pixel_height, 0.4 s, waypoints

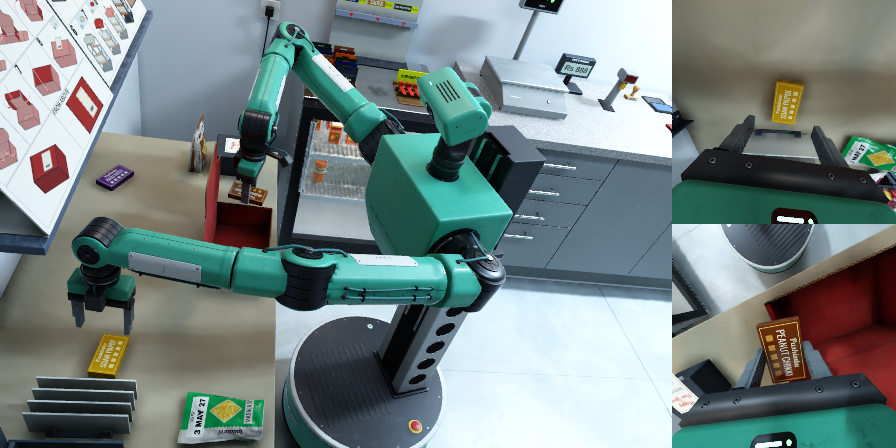R -54 919 1104, 0 100 0, -18 0 -98, 54. L -287 938 649, -1 99 -14, 100 0 -5, 83. Base. Camera 1052, 13 66 74, 98 -20 0

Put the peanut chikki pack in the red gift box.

R244210125499476499498 L103322115500502499500 B500500500
